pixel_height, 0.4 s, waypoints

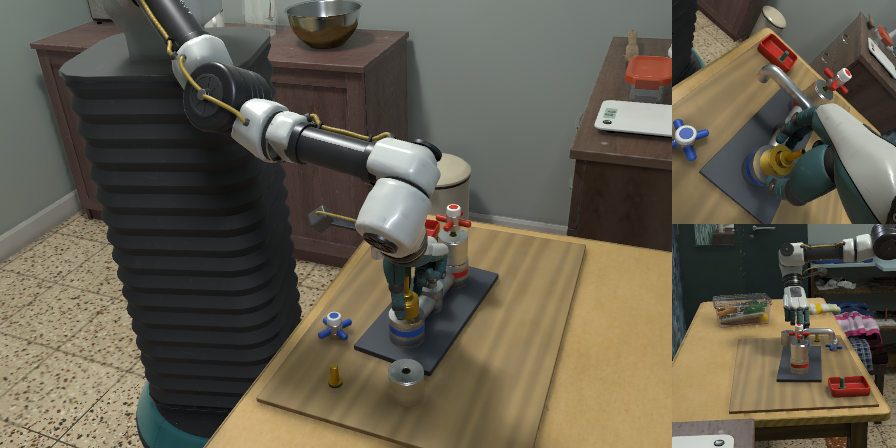R 62 591 798, 0 100 0, 36 0 93, 42, tips 15 18 125, 24 75 125, 6 76 126, -10 40 66, -21 39 59. Base. Camera 682, -3 50 87, 100 7 0

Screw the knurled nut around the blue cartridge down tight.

R405298090500500500489t500506500i500495500m500494500r500500500l500501500 B500500500
